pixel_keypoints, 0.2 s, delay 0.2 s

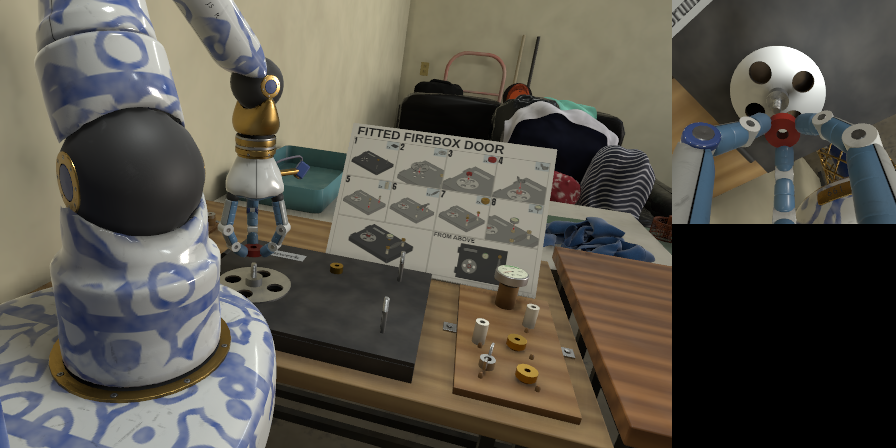R -132 35 766, -8 93 36, 21 37 -91, 25, tips 0 -22 146, 18 10 146, -16 10 146. Camera 414, 9 -93 -35

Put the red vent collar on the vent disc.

R413426502410528493412539511t500512495i486491493m513491493
